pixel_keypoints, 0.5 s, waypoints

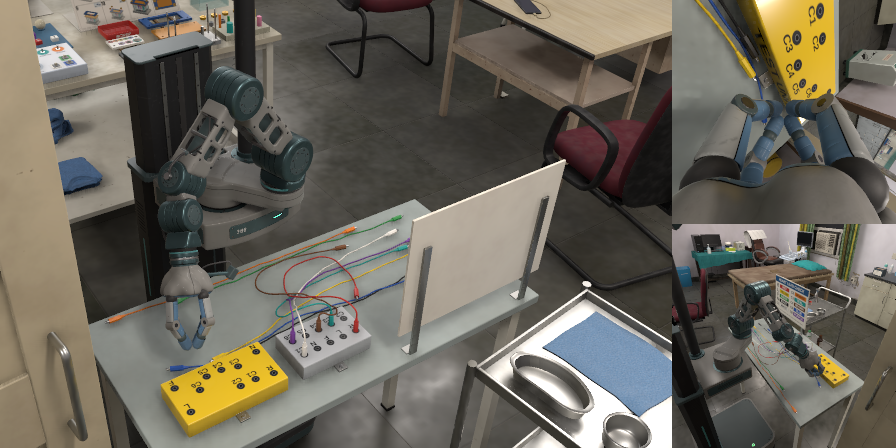R -302 244 1676, 8 100 2, -56 6 -82, 9, tips 0 -16 157, 17 0 157, 0 12 158, -13 0 158. Base. Camera 1289, 5 -80 -60

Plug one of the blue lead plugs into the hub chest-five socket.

R350599505357682503350685508t500509500i491500500m500494500r507500499 B500500500
